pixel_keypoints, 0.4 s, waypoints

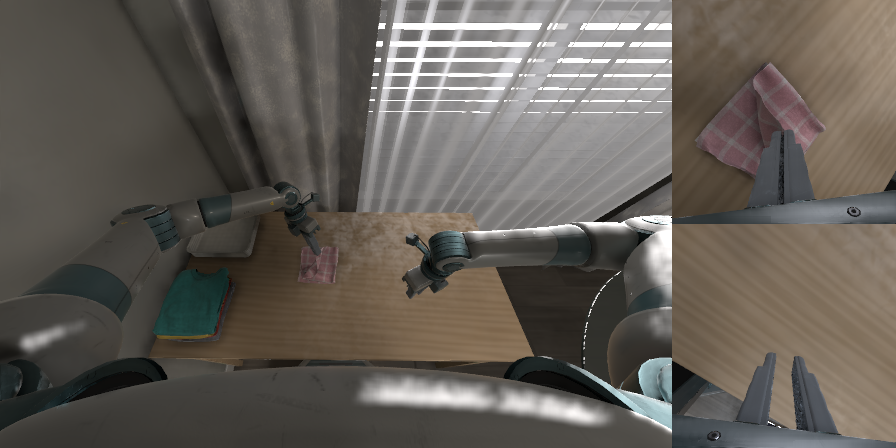R 239 207 685, 0 58 81, 91 -35 25, 20. L -72 101 839, 31 73 61, 69 27 -67, 2. Base. Head 0 54. Camera 1592, 0 -58 -82

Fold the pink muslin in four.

R589576500 L465500507478536511476534502 B500500500
